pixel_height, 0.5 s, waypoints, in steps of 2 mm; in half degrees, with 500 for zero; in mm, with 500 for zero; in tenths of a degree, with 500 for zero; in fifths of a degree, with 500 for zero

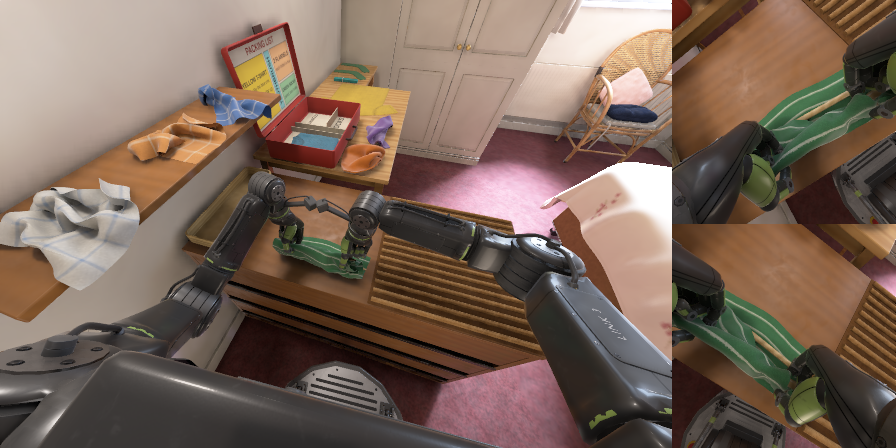R 20 559 316, -27 82 -50, 20 55 81, 0, tips 18 39 119, 17 55 121, 6 45 62, -10 43 56, -22 42 51. L -126 559 360, -6 82 -56, -29 -55 -78, 0, tips 17 -36 110, 19 -54 110, 6 -44 71, -10 -40 64, -21 -39 59. Base. Head 12 50. Camera 1315, 0 77 64, 100 0 0

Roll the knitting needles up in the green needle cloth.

R339276367519501495500t500503499i501497499m500500501r500500499l500500500 L290263367519500492500t501492496i501505496m500501502r500500500l501500499 B500500500 E499500
